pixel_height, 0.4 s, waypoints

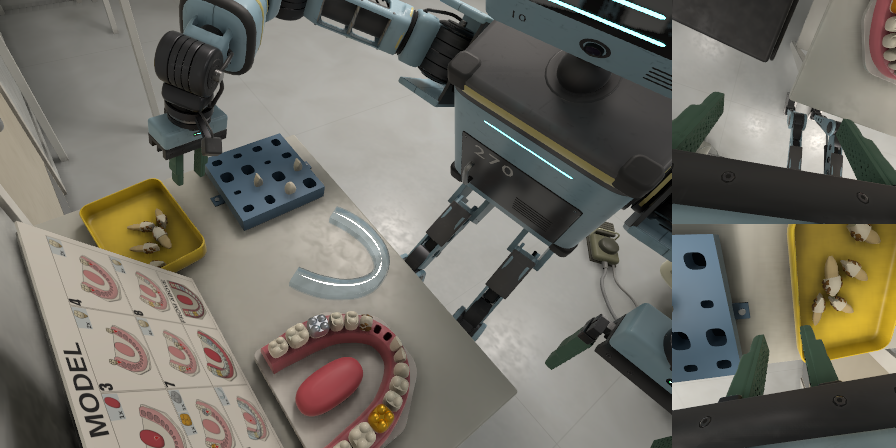R -196 535 502, -16 99 -4, -68 -14 -72, 32. L 340 420 113, 0 100 0, -68 0 74, 110. Base. Camera 644, 9 79 61, 99 -12 0

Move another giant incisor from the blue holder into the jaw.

R249165086503521484500 L606400224 B500500500
